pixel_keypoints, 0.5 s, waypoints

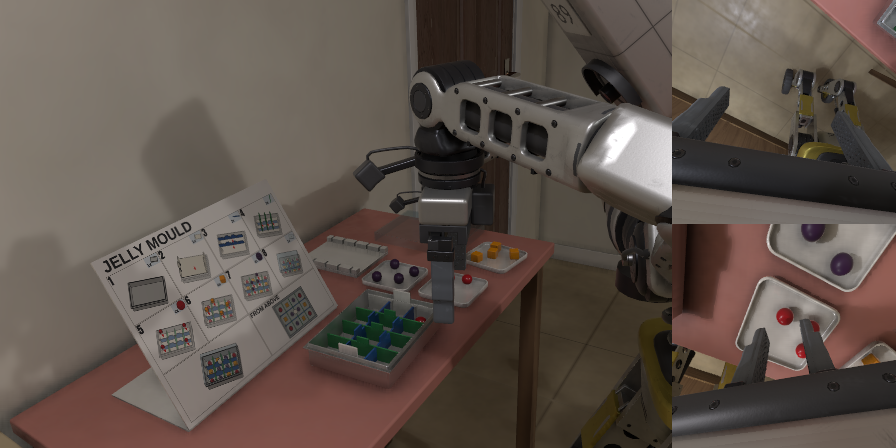R 217 81 1279, 9 92 37, -6 -37 93, 34. L 127 66 682, 8 92 38, 28 -39 88, 110. Base. Camera 647, -8 -92 -38

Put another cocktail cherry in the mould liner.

R603504512607591513601574512 L611434500 B500500500
